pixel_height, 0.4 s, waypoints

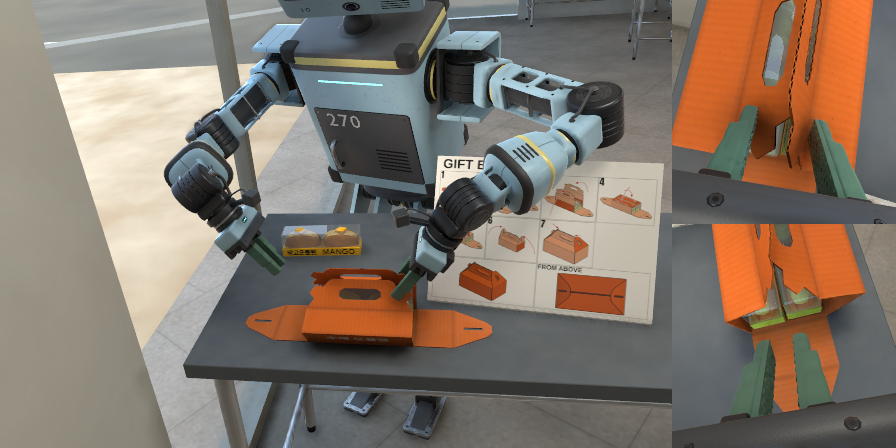R -168 591 953, 61 78 -12, -19 0 -98, 16. L 66 628 907, -56 82 11, 19 0 98, 42. Base. Camera 732, -4 47 88, 100 9 0

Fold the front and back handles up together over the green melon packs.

R275264141 L398278114500499500488 B500500500
